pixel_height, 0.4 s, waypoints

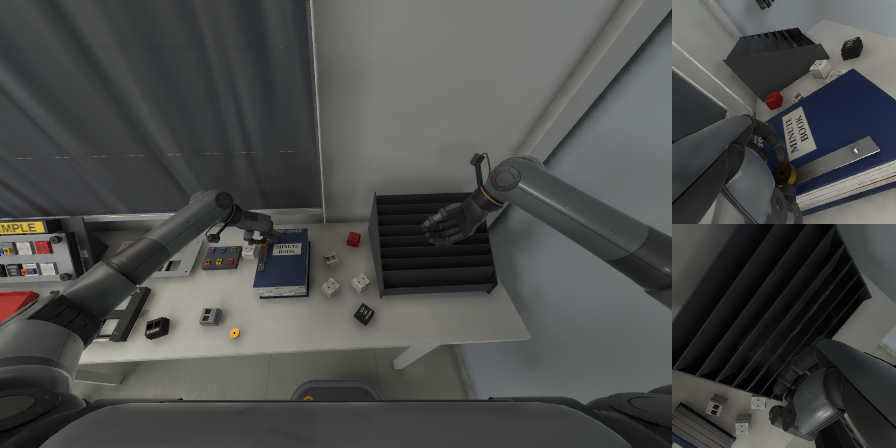R 249 469 374, -87 50 -3, 50 87 2, 13, tips 17 32 123, 25 62 125, 6 61 125, -14 62 121. L -236 620 434, 1 100 1, -96 1 -26, 15, tips 18 -24 108, 26 -66 109, 6 -45 64, -13 -42 57. Base. Head 0 50. Camera 722, 0 77 64, 100 0 0

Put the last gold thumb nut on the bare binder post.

R428227253500500500501t500500500i500500500m500500500r500500500 L265241101500500500506t499504500i501494500m500501509r500502509 B500500500
